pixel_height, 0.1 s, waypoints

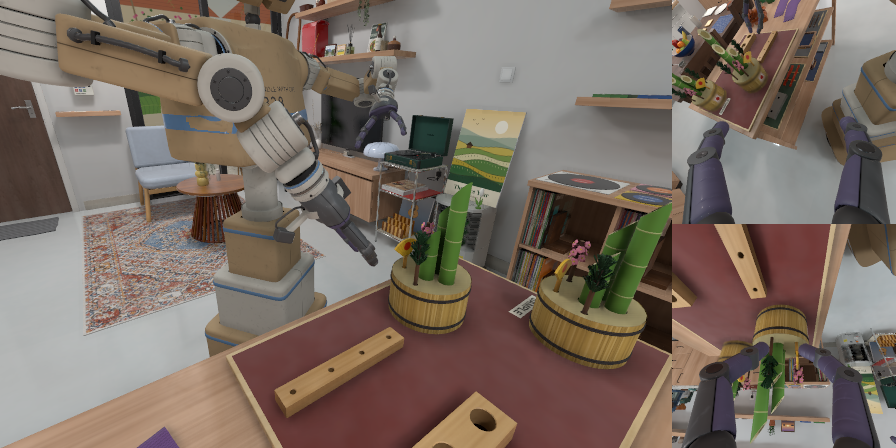R 48 248 474, 53 81 26, -44 0 90, 34, tips 0 -26 146, 0 25 147. L 132 134 976, -14 65 -75, -83 33 45, 126, tips 0 75 146, 0 -74 147. Base. Camera 421, 1 39 92, 100 -2 0

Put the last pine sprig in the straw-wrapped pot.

done
